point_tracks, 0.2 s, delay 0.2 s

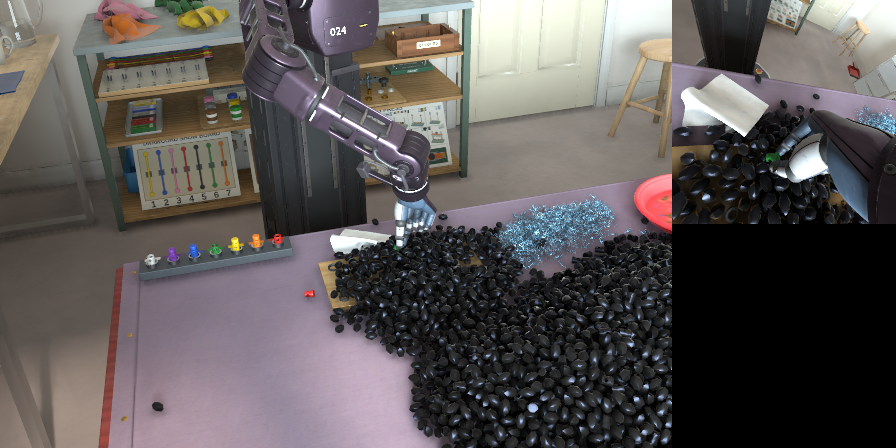R 123 31 1336, -17 95 27, 45 -17 88, 3, tips 12 28 105, 14 50 106, 5 37 60, -8 34 54, -18 33 48. Base. Camera 733, -7 -87 -49
0: (414.3, 177.4, 1.304)
1: (399.2, 241.0, 1.326)
2: (403.8, 238.6, 1.346)
3: (0.012, 0.028, 0.105)
4: (0.014, 0.050, 0.106)
5: (0.005, 0.037, 0.060)
6: (-0.008, 0.034, 0.054)
7: (-0.018, 0.033, 0.048)
base: (0.000, 0.000, 0.000)

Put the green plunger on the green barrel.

0: (413.9, 176.3, 1.303)
1: (399.1, 239.8, 1.326)
2: (403.2, 237.7, 1.344)
3: (0.013, 0.032, 0.104)
4: (0.014, 0.045, 0.105)
5: (0.005, 0.037, 0.061)
7: (-0.018, 0.033, 0.049)
